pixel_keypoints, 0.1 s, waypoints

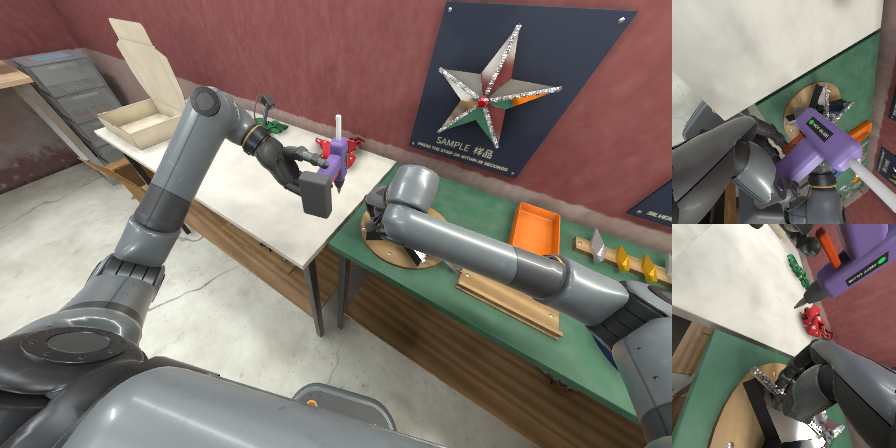R 119 -7 600, 23 58 78, -42 -66 62, 5, tips 17 35 123, 24 58 125, 6 57 124, -13 54 121. L -28 -108 480, 92 27 -28, -6 -61 -79, 38, tips 16 -22 124, 27 -86 124, 6 -66 126, -14 -66 121. Base. Camera 1339, 0 -66 -75

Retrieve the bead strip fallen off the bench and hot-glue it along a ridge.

R540451505546500510542494501t500512496i499492497m500500501r500497499 L439407499486412513487435486t501484497i501508500m500513495r499500500 B500500500
